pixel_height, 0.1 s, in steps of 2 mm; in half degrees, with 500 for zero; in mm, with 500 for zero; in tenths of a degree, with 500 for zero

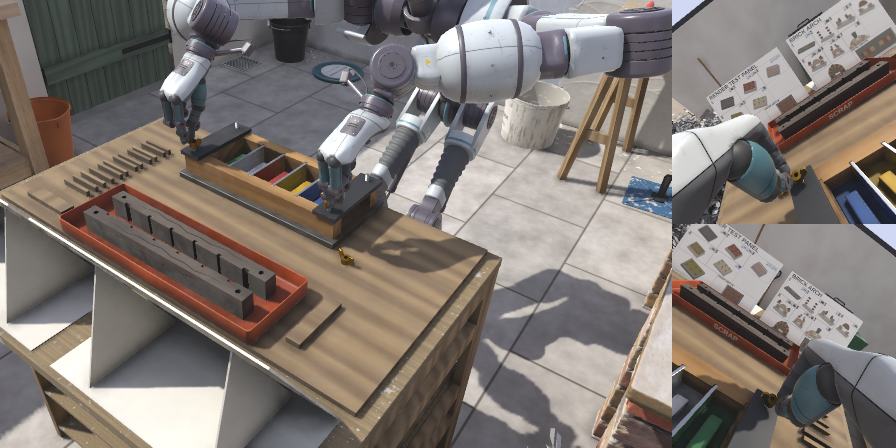R -303 634 1159, -5 100 -7, -57 -9 -82, 0, tips 21 48 153, 25 66 155, 9 55 79. L 27 630 929, -5 100 -7, 57 8 82, 0, tips 21 -50 153, 25 -68 155, 9 -56 78. Base. Camera 1571, 3 60 80, 100 -4 0

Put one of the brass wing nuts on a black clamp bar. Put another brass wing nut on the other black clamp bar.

R185133469t502514496i503487494m500500500 L335196471500500500501t504487495i502513495m500500500
